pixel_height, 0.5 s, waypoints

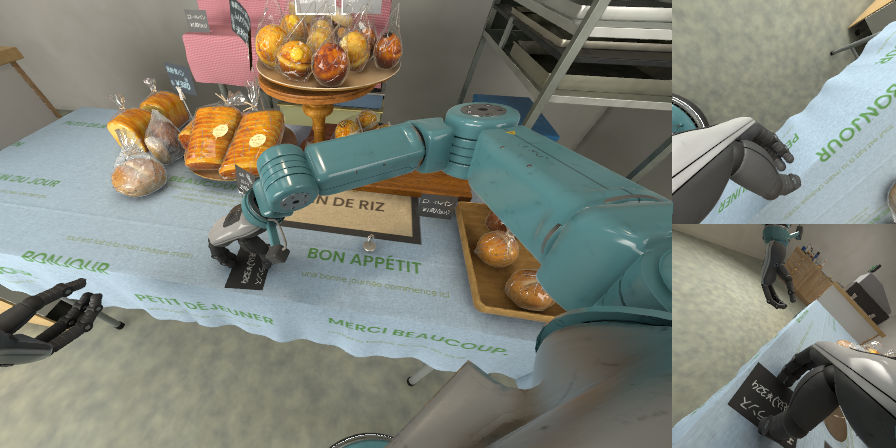R -171 403 256, -1 100 0, -99 -1 11, 53, tips 14 7 124, 21 73 125, 4 78 125. L -415 383 182, 17 26 95, 5 -97 25, 17, tips 15 -31 125, 21 -63 126, 4 -63 126. Camera 417, 0 76 65, 100 0 0

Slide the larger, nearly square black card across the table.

R227264008500543500497t501504500i500501500m500501500 L080293035500499500499t500499500i500500500m500500500
